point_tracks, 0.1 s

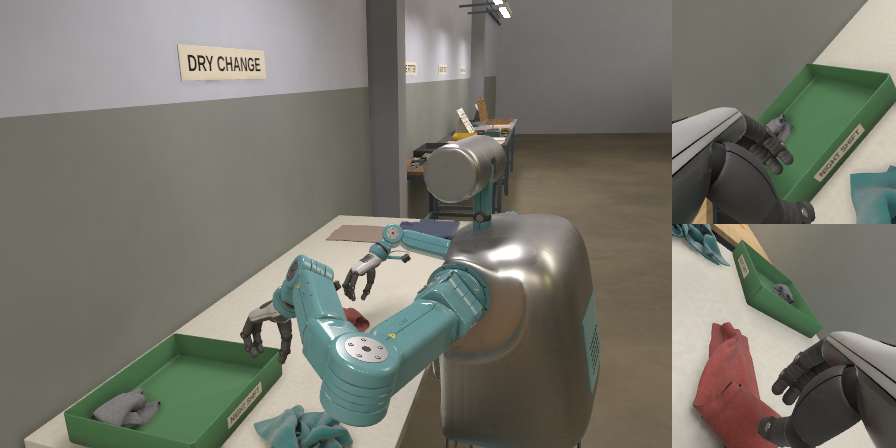R 69 227 1634, -16 98 14, -84 -6 -53, 25, tips 15 27 124, 21 67 125, 4 67 125. L -133 259 1047, -2 95 31, 86 18 -49, 43, tips 15 -18 124, 21 -75 125, 4 -76 126. Base. Camera 1539, -5 -96 -26
0: (363.3, 258.5, 1.617)
1: (362.7, 295.5, 1.646)
2: (351.0, 295.7, 1.622)
3: (0.015, 0.027, 0.124)
4: (0.021, 0.067, 0.125)
5: (0.004, 0.067, 0.125)
10: (267.6, 297.6, 1.010)
11: (281.3, 356.5, 1.032)
12: (256.5, 347.2, 1.062)
13: (0.015, -0.018, 0.124)
14: (0.021, -0.075, 0.125)
15: (0.004, -0.076, 0.126)
base: (0.000, 0.000, 0.000)

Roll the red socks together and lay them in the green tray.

0: (363.1, 259.9, 1.620)
1: (363.1, 296.9, 1.649)
2: (350.3, 297.1, 1.624)
3: (0.015, 0.024, 0.124)
4: (0.021, 0.070, 0.125)
5: (0.004, 0.070, 0.125)
10: (267.7, 297.6, 1.010)
11: (281.4, 356.5, 1.032)
12: (256.5, 347.2, 1.062)
15: (0.004, -0.075, 0.125)
